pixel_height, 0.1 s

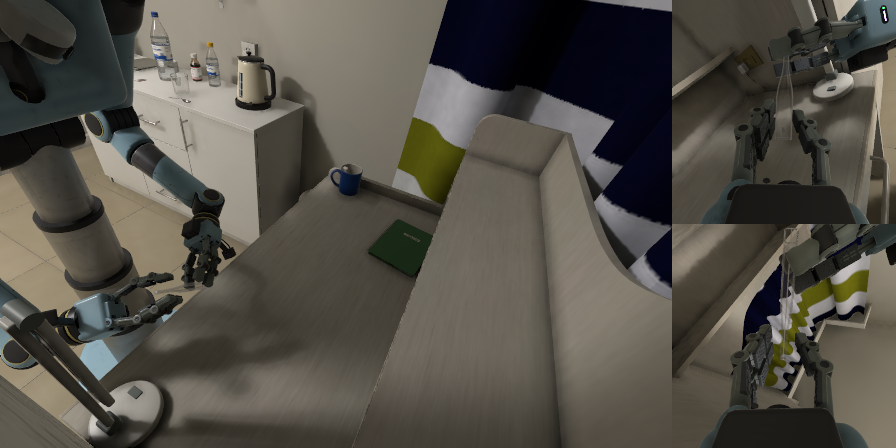R -242 465 342, 89 -33 32, -44 -44 78, 30. L -225 520 403, 18 12 -98, -83 56 -9, 22. Camera 644, 8 63 77, 99 -12 0

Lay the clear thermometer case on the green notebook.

R164288179 L198280126500500500478
